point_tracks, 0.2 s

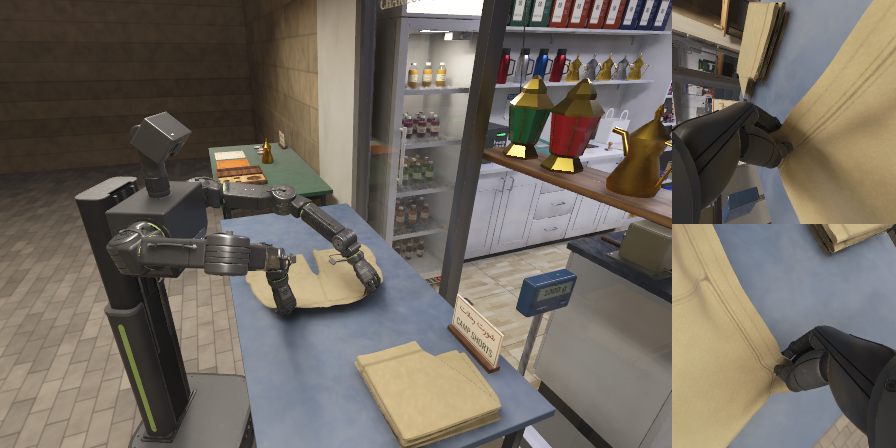R -170 276 1197, -26 58 77, 58 73 -35, 0, tips 17 43 101, 19 52 107, 3 43 104, -11 40 102, -23 42 92. L 124 233 1295, 39 69 61, -36 -49 79, 0, tips 14 -42 101, 19 -52 106, 5 -48 105, -11 -42 102, -23 -44 92. Base. Camera 835, 0 -90 -43
0: (290.0, 290.1, 1.105)
1: (282.5, 303.4, 1.201)
2: (285.7, 308.3, 1.194)
3: (0.017, 0.043, 0.101)
4: (0.019, 0.052, 0.107)
5: (0.003, 0.043, 0.104)
6: (-0.011, 0.040, 0.102)
7: (-0.023, 0.042, 0.092)
10: (357.6, 267.1, 1.222)
11: (368.2, 285.8, 1.303)
12: (370.6, 289.3, 1.287)
13: (0.014, -0.042, 0.101)
14: (0.019, -0.052, 0.106)
15: (0.005, -0.048, 0.105)
16: (-0.011, -0.042, 0.102)
17: (-0.023, -0.044, 0.092)
base: (0.000, 0.000, 0.000)

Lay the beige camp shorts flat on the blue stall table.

0: (291.9, 299.2, 1.094)
1: (284.0, 311.6, 1.191)
2: (287.1, 316.7, 1.183)
3: (0.019, 0.071, 0.079)
4: (0.016, 0.023, 0.092)
5: (0.004, 0.035, 0.099)
10: (360.9, 275.5, 1.208)
11: (370.5, 293.2, 1.292)
12: (373.1, 297.0, 1.277)
13: (0.019, -0.071, 0.079)
14: (0.016, -0.023, 0.092)
15: (0.004, -0.037, 0.099)
